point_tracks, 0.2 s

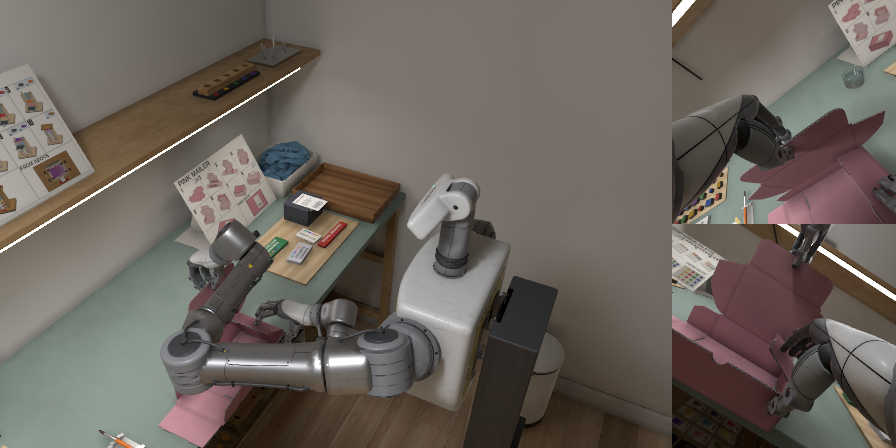R -187 309 1743, -57 60 56, -75 -65 -7, 81, tips 11 2 134, 26 98 135, 7 101 135, -11 101 131. L -337 162 1613, -4 81 58, 87 31 -38, 0, tips 17 -42 134, 25 -56 135, 5 -55 135, -12 -54 131. Base. Camera 2171, 2 -82 -58
0: (292.6, 308.1, 1.676)
1: (283.8, 340.9, 1.746)
2: (257.1, 318.5, 1.739)
3: (0.011, 0.002, 0.134)
4: (0.026, 0.098, 0.135)
5: (0.007, 0.101, 0.135)
6: (-0.011, 0.101, 0.131)
10: (205.5, 248.0, 1.544)
11: (212.2, 284.7, 1.609)
12: (206.3, 282.0, 1.617)
13: (0.017, -0.042, 0.134)
14: (0.025, -0.056, 0.135)
15: (0.005, -0.055, 0.135)
16: (-0.012, -0.054, 0.131)
base: (0.000, 0.000, 0.000)

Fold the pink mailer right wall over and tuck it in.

0: (292.5, 308.2, 1.676)
1: (283.4, 340.6, 1.746)
2: (257.5, 319.0, 1.739)
3: (0.010, 0.003, 0.134)
4: (0.026, 0.095, 0.135)
10: (205.6, 247.9, 1.544)
11: (212.4, 284.6, 1.610)
12: (206.5, 281.9, 1.617)
13: (0.020, -0.067, 0.123)
14: (0.022, -0.043, 0.129)
15: (0.006, -0.046, 0.131)
16: (-0.011, -0.050, 0.130)
